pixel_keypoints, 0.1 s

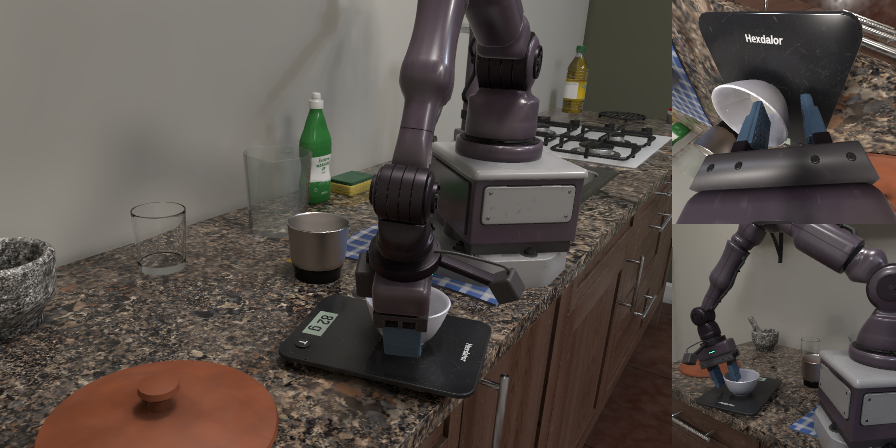R 75 112 665, 7 76 64, -18 64 -74, 40. Camera 372, 2 -95 -32

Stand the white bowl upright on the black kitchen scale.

R566528500
